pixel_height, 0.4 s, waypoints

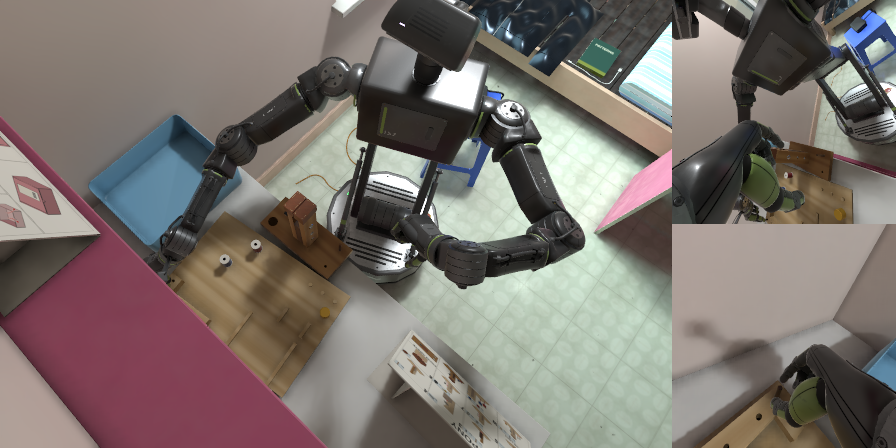R -495 1184 257, -3 91 -42, -100 1 9, 13, tips 15 28 124, 15 67 126, 6 44 74, -10 40 66, -22 39 59. L 161 882 290, -34 94 -6, 14 -1 -99, 46, tips 15 -5 124, 15 -88 125, 7 -43 74, -10 -40 66, -21 -39 59. Base. Camera 1261, 1 93 36, 100 -1 0

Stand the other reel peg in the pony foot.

R158288076500500500499t500500500i500500499m500500500r500500500l500500499 L405244380500500500501t500501500i500500500m500500500r500500500l500500500
